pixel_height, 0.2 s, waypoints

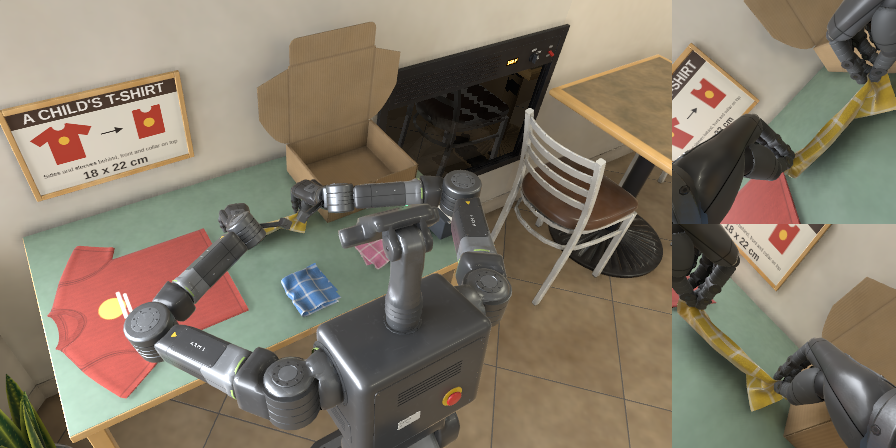R -57 1065 1110, -15 95 26, -64 -30 70, 0, tips 15 40 125, 22 52 126, 4 51 125, -13 47 122, -28 49 109. L -213 1066 1021, -15 95 26, 27 29 -92, 0, tips 15 -42 124, 22 -48 125, 4 -48 126, -13 -47 122, -28 -49 109. Base. Camera 1157, 3 71 70, 100 -4 0

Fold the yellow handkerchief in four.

R301216076503500502500t502516494i498490496m500496498r500500500l500500500 L243237075503500501501t502485494i498509497m500505498r500500500l500500500 B500500500
